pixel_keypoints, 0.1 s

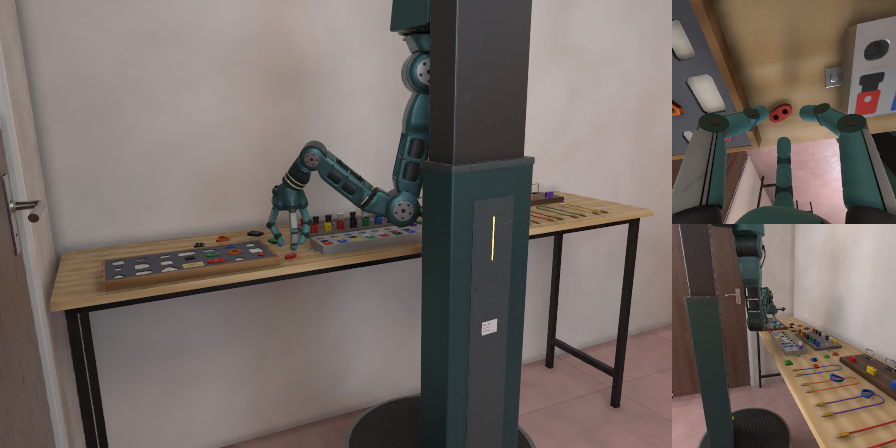R -118 48 1439, 3 97 24, 96 4 -29, 44, tips 0 -30 153, 26 15 153, -26 15 152. Base. Camera 426, -3 -97 -24

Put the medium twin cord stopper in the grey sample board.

R453465502443529503468531501t500500500i500500500m499500500 B500500500
